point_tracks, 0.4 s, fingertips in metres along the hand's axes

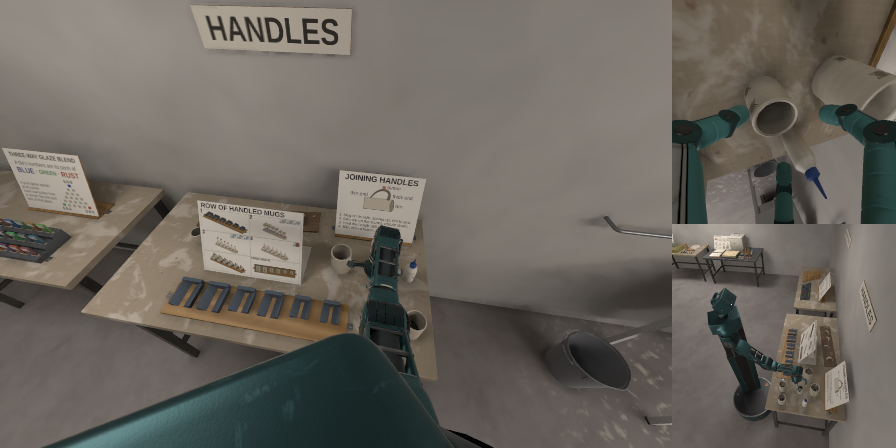R 170 182 883, 28 37 89, 59 -79 14, 81, tips 0 -48 153, 43 25 152, -42 24 152. Base. Head 70 48. Camera 884, 0 -67 -74
0: (376.8, 265.3, 0.777)
1: (373.0, 283.4, 0.876)
2: (388.3, 261.1, 0.890)
3 thumb: (0.000, -0.048, 0.153)
4 index: (0.043, 0.025, 0.152)
5 middle: (-0.042, 0.024, 0.152)
base: (0.000, 0.000, 0.000)
head: (1.220, 0.839)

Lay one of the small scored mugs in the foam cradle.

0: (375.4, 269.9, 0.799)
1: (372.8, 285.6, 0.899)
2: (386.5, 266.6, 0.910)
3 thumb: (0.000, -0.044, 0.152)
4 index: (0.038, 0.022, 0.152)
5 middle: (-0.037, 0.021, 0.152)
base: (0.000, 0.000, -0.001)
head: (1.219, 0.839)
